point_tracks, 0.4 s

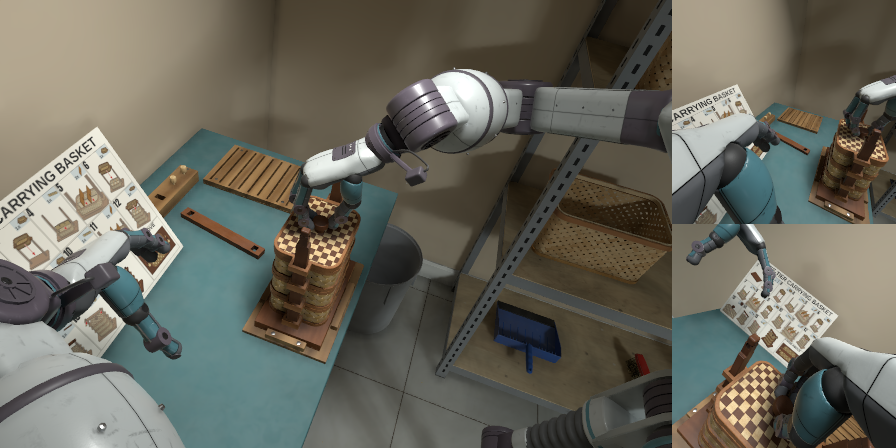R -23 -8 821, -16 71 69, -98 -17 -5, 18, tips 18 40 152, 34 80 154, 8 77 154. L -231 96 630, 42 49 77, 35 69 -63, 119, tips 21 26 145, 30 -142 146, 5 -143 148. Base. Camera 795, 15 -71 -69
0: (332.0, 164.8, 0.739)
1: (332.4, 220.6, 0.822)
2: (311.0, 216.9, 0.820)
3: (0.018, 0.040, 0.152)
4: (0.034, 0.080, 0.154)
5: (0.008, 0.077, 0.154)
10: (91.6, 255.9, 0.538)
11: (170.9, 337.6, 0.586)
12: (158.6, 256.3, 0.673)
13: (0.021, 0.026, 0.145)
14: (0.030, -0.142, 0.146)
15: (0.005, -0.143, 0.148)
base: (0.000, 0.000, 0.000)

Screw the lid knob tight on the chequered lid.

0: (331.2, 165.4, 0.738)
1: (327.5, 221.5, 0.819)
2: (315.2, 217.0, 0.822)
3: (0.025, 0.063, 0.145)
4: (0.032, 0.069, 0.151)
5: (0.008, 0.066, 0.150)
10: (91.8, 256.1, 0.538)
11: (171.1, 337.7, 0.586)
12: (158.8, 256.5, 0.674)
13: (0.022, 0.026, 0.145)
15: (0.006, -0.142, 0.148)
